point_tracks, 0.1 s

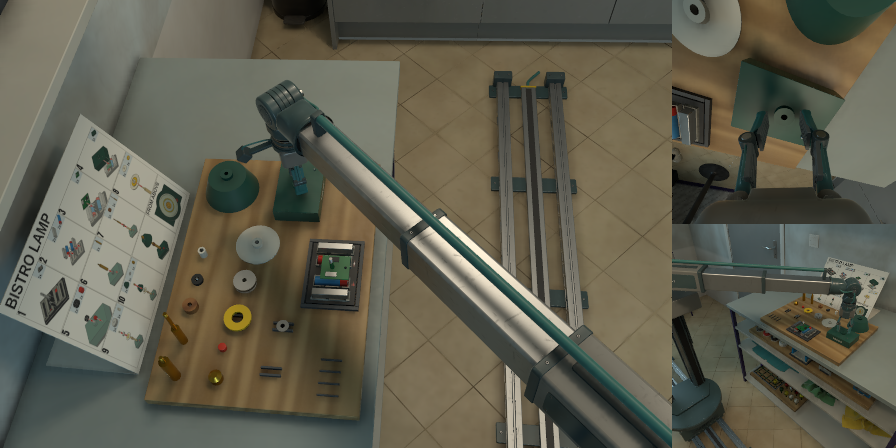R -80 -95 1406, 8 53 85, -29 -80 53, 40. Base. Camera 1218, -8 -53 -85
0: (288.6, 141.6, 1.305)
1: (300.5, 188.8, 1.390)
2: (293.0, 166.7, 1.422)
base: (0.000, 0.000, 0.000)

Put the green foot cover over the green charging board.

0: (289.2, 144.3, 1.312)
1: (301.0, 191.1, 1.398)
2: (293.6, 169.0, 1.429)
